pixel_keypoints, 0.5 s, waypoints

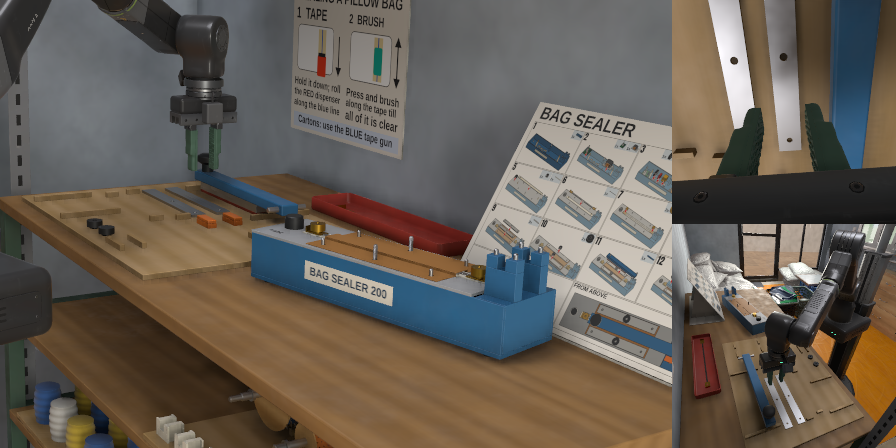R -238 -110 1985, -4 97 24, 83 -10 54, 31. Base. Camera 461, 4 -97 -24

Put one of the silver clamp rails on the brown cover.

R361317515347416516373414515 B500500500
